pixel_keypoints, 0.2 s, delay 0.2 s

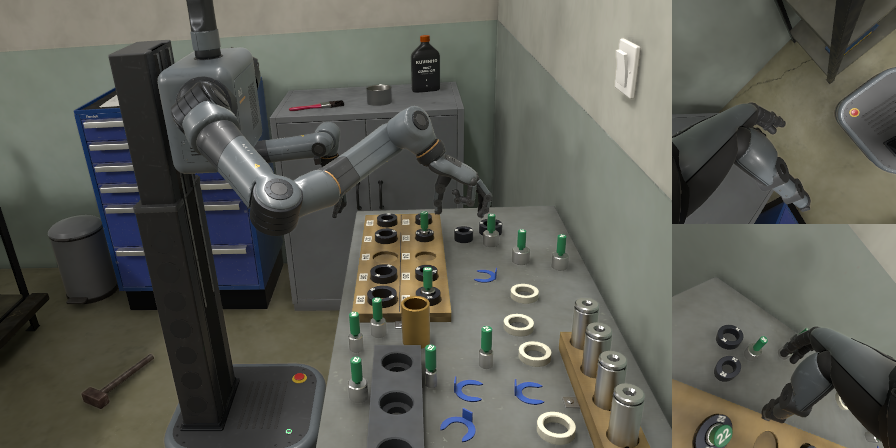R 275 -34 1401, 7 91 42, 97 3 -24, 77, tips 17 0 124, 28 93 125, 6 93 124, -13 40 67. L -49 -66 1972, -55 69 47, -83 -51 -23, 96, tips 17 13 122, 29 -106 123, 6 -107 125, -18 -107 121. Base. Camera 1543, -8 -90 -42

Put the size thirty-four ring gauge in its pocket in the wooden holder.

R644392549624464546664465548t500500500i500500500m500500500r500500500 L505426500468453500499481500 B500500500
